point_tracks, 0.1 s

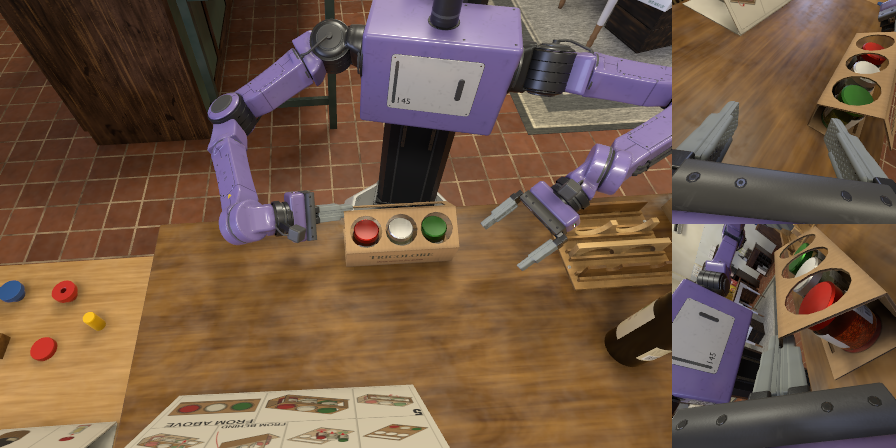R 20 -28 864, 93 -12 35, 6 98 19, 2. L 323 36 792, -72 64 26, -46 -73 50, 94. Base. Camera 793, -2 -55 -83
0: (288.4, 216.4, 0.822)
1: (344.2, 204.4, 0.862)
2: (344.7, 215.0, 0.866)
10: (559.6, 200.8, 0.760)
11: (485.6, 220.1, 0.820)
12: (525.5, 265.3, 0.763)
base: (0.000, 0.000, 0.000)

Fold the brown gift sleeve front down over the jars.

0: (288.1, 213.4, 0.833)
1: (343.4, 207.5, 0.877)
2: (344.1, 218.4, 0.874)
10: (559.6, 200.9, 0.760)
11: (485.7, 220.1, 0.820)
12: (525.5, 265.3, 0.764)
